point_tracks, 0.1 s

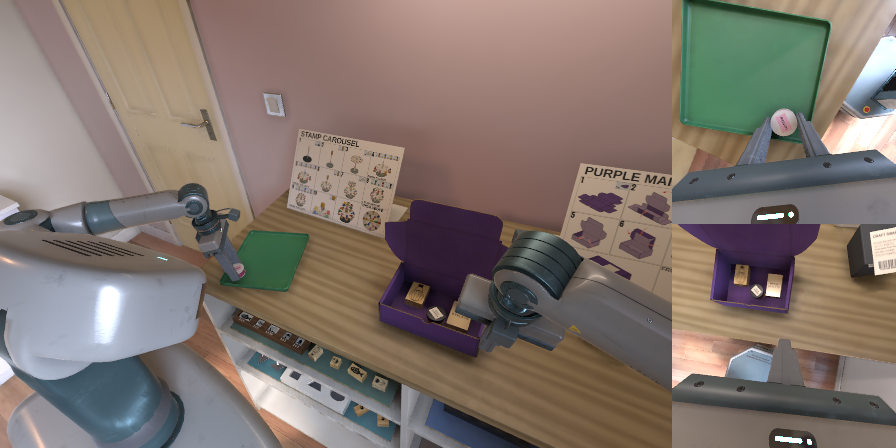R 256 200 607, 14 57 81, 87 31 -37, 0. L -296 135 1062, 24 75 61, 10 61 -79, 45. Base. Camera 755, -10 -78 -62
0: (503.9, 315.4, 0.510)
1: (480.5, 338.7, 0.611)
2: (492.7, 343.9, 0.604)
10: (216.8, 239.5, 0.989)
11: (233.5, 276.9, 1.036)
12: (236.2, 261.2, 1.088)
base: (0.000, 0.000, 0.000)

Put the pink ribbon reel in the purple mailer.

0: (504.0, 315.3, 0.511)
1: (480.5, 338.6, 0.611)
2: (492.7, 343.8, 0.604)
10: (215.7, 237.0, 0.983)
11: (232.6, 274.7, 1.031)
12: (235.3, 259.1, 1.082)
